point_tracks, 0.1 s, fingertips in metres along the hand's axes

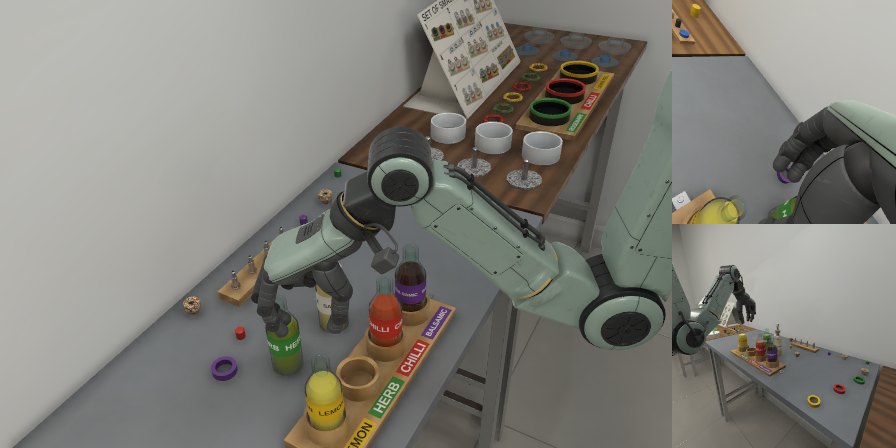R -39 129 852, 6 80 59, -99 -2 13, 50, tips 19 20 148, 31 89 150, 8 89 150, -13 50 75. Base. Camera 810, -6 -80 -59
0: (297.1, 249.8, 0.781)
1: (331.8, 321.5, 0.847)
2: (279.9, 319.1, 0.856)
3 thumb: (0.019, 0.020, 0.148)
4 index: (0.031, 0.089, 0.150)
5 middle: (0.008, 0.089, 0.150)
6 ring: (-0.013, 0.050, 0.075)
base: (0.000, 0.000, 0.000)

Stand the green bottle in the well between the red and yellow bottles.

0: (280.9, 222.3, 0.812)
1: (316.1, 293.4, 0.878)
2: (265.9, 291.8, 0.887)
3 thumb: (0.019, 0.021, 0.148)
4 index: (0.031, 0.090, 0.150)
5 middle: (0.008, 0.090, 0.150)
6 ring: (-0.013, 0.049, 0.079)
